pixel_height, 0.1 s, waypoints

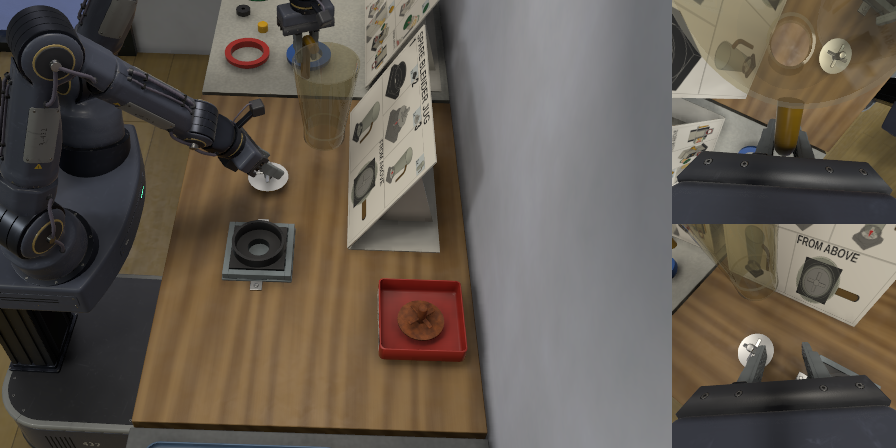R -106 1086 1075, 53 78 33, 53 -1 -85, 50. L -39 992 1314, 0 100 -1, -93 0 -36, 21. Base. Camera 1219, 2 76 65, 100 -3 0

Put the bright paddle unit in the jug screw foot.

R254152130500492501500 L305053229499500499480
